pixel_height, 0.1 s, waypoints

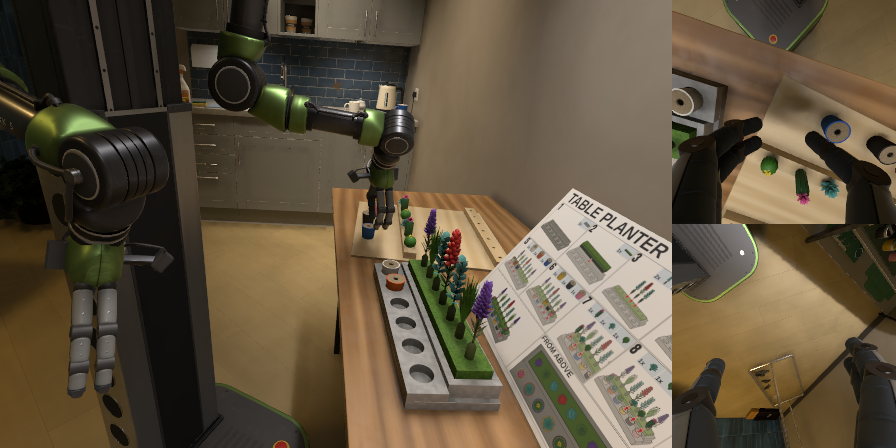R -282 334 345, -9 93 -35, 62 -22 -76, 126, tips 0 -75 146, 12 74 147, -12 74 147. L 126 353 863, 1 100 -3, -24 4 97, 46, tips 0 32 145, 12 -31 146, -12 -31 147. Base. Camera 453, 3 40 92, 100 -6 0

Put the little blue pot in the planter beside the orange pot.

R082350119500501500500i500500500m500500500 L370210095503469501501t500501500i500501500m500499499 B500500500
